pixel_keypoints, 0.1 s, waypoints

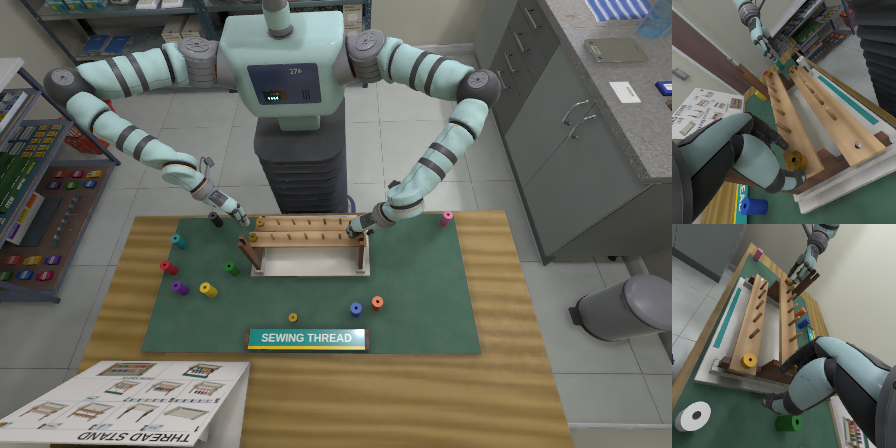R -292 -22 894, 5 48 88, 87 42 -28, 20, tips 13 17 105, 13 62 105, 5 36 62. L 69 29 854, 4 45 89, 99 -17 4, 21, tips 13 -16 104, 12 -63 105, 5 -37 58. Base. Camera 913, -5 -48 -88

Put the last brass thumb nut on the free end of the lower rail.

R385453500394482501407493498t500500500i500500501m500500500 L520478470528507474510512473t500506500i500494500m500500504 B500500500
